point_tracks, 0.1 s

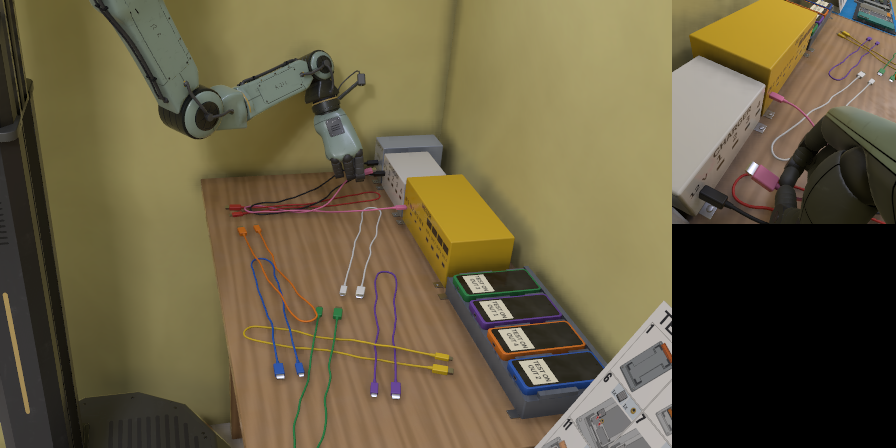R 46 -111 1783, 21 70 69, 23 65 -73, 0, tips 22 50 129, 25 66 131, 8 54 77, -13 51 68. Base. Camera 830, 5 -87 -49
0: (344.8, 134.7, 1.701)
1: (354.0, 172.4, 1.790)
2: (356.2, 177.7, 1.776)
3: (0.022, 0.050, 0.129)
4: (0.025, 0.066, 0.131)
5: (0.008, 0.054, 0.077)
6: (-0.013, 0.051, 0.068)
base: (0.000, 0.000, 0.000)

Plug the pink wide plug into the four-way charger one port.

0: (350.2, 141.7, 1.711)
1: (359.2, 178.6, 1.801)
2: (361.4, 183.9, 1.786)
3: (0.025, 0.070, 0.116)
4: (0.029, 0.047, 0.119)
6: (-0.013, 0.051, 0.069)
